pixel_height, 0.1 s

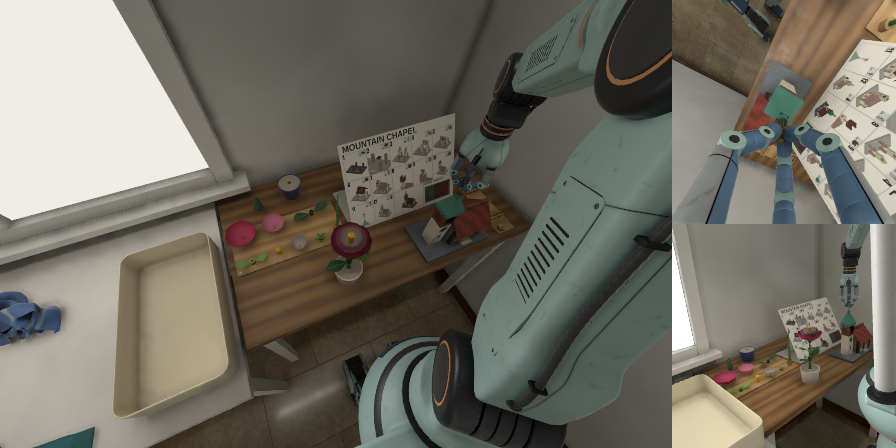R 322 477 430, 1 100 -2, -37 2 93, 1, tips 0 -11 147, 6 4 146, -6 4 146. Base. Camera 763, 0 84 54, 100 0 0

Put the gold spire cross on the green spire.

R462183282500500500499t500509495i490493494m509494494 B500500500
